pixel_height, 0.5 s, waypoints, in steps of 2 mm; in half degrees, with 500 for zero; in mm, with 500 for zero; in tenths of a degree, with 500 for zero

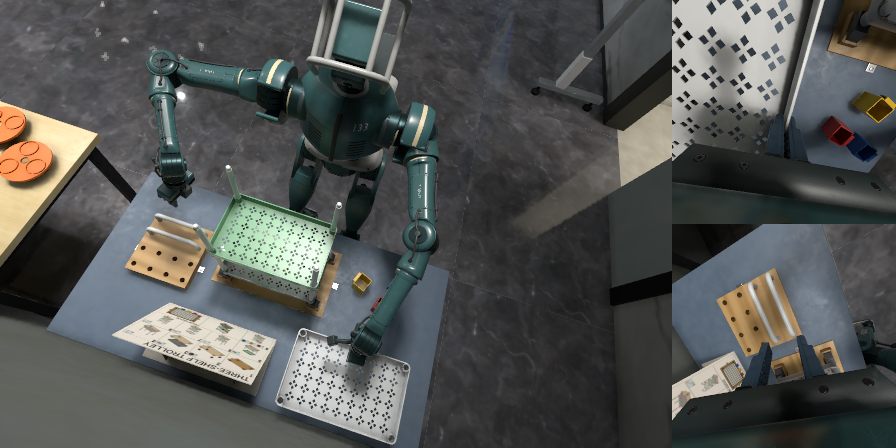R -411 1032 536, -21 98 2, 47 9 88, 36. L 175 1121 88, -1 100 1, 30 0 96, 4. Base. Camera 1949, 9 91 41, 99 -10 0

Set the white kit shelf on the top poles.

R178198459 L334320500499501499497
